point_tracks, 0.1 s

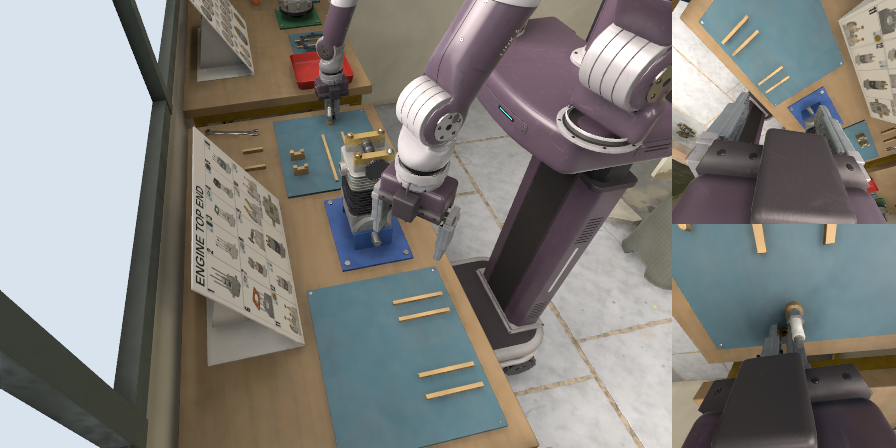R -12 -351 1343, 2 66 75, -96 23 -17, 12. L 115 17 655, 2 66 75, -83 -41 38, 94. Base. Camera 787, -2 -66 -75
0: (330.3, 78.8, 1.253)
1: (336.2, 112.3, 1.346)
2: (326.5, 114.1, 1.341)
10: (418.6, 176.5, 0.565)
11: (376.9, 219.2, 0.677)
12: (442.6, 249.8, 0.633)
base: (0.000, 0.000, 0.000)

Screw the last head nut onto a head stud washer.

0: (330.4, 78.0, 1.251)
1: (335.5, 111.7, 1.343)
2: (327.3, 113.2, 1.339)
10: (418.7, 176.7, 0.565)
11: (376.9, 219.3, 0.677)
12: (442.6, 249.8, 0.633)
